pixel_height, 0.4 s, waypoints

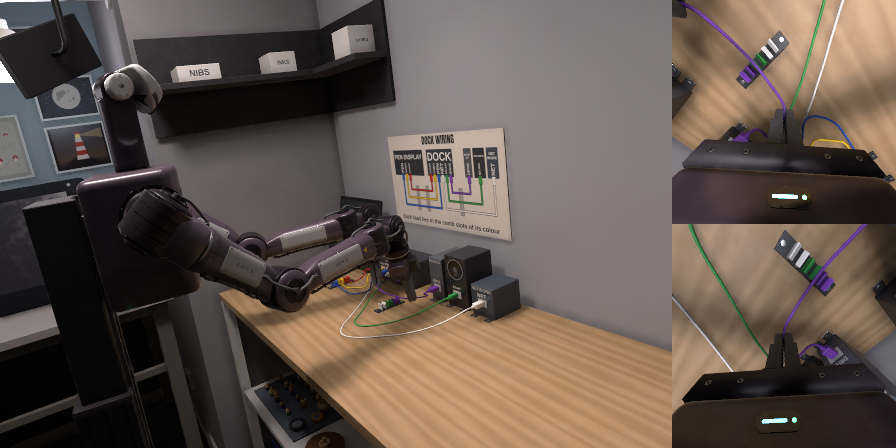R 134 499 1192, 19 98 9, 31 -14 94, 2. L 52 500 1342, 2 100 -7, -95 4 30, 3. Base. Camera 554, -3 22 98, 99 15 0

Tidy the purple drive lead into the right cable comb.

R417295049500503501498 L380281048502497499497 B500499500
